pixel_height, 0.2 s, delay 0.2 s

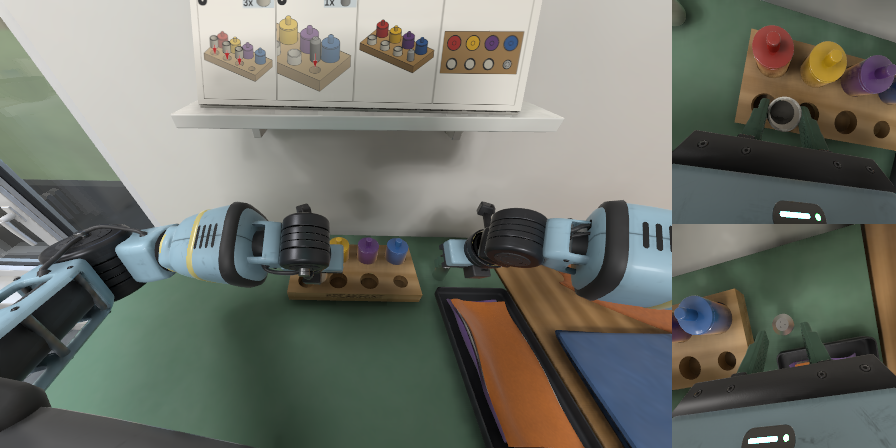R 273 426 334, 1 88 47, 100 0 -3, 46. L -41 418 315, 1 89 46, 100 0 -3, 41. Base. Head 8 42. Camera 506, 0 67 74, 100 0 0

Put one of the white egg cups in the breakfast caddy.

R450262081500500500500 L346268086500500500495 B500500500 E500500
